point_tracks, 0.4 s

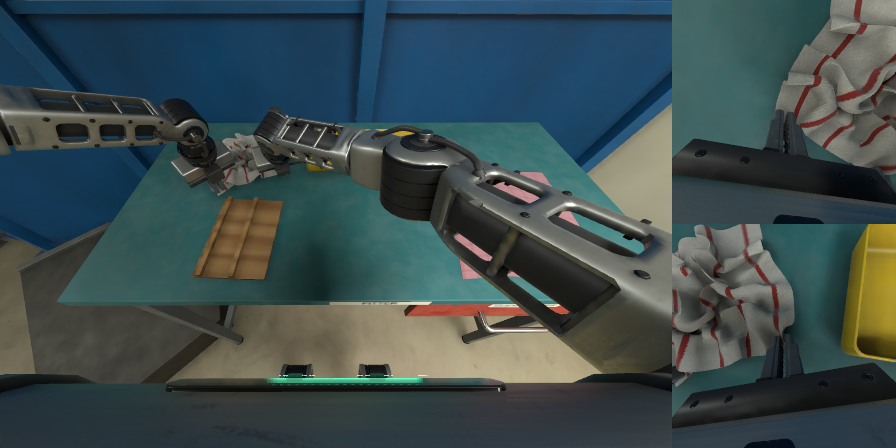R -155 -157 628, -19 6 98, 94 -29 20, 5. L -310 -97 588, -18 40 90, 70 -58 40, 4. Base. Head 0 55. Camera 1301, 0 -57 -82
0: (276.9, 150.9, 0.510)
1: (275.3, 168.1, 0.625)
2: (284.1, 165.9, 0.630)
10: (200.6, 155.2, 0.480)
11: (221.1, 183.6, 0.593)
12: (212.7, 188.3, 0.583)
base: (0.000, 0.000, 0.000)
head: (-0.002, 0.960)

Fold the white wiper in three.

0: (276.9, 151.2, 0.512)
1: (276.4, 168.4, 0.628)
2: (283.4, 166.7, 0.632)
10: (201.1, 156.6, 0.483)
11: (220.6, 185.3, 0.595)
12: (213.6, 189.2, 0.586)
base: (0.000, 0.000, -0.001)
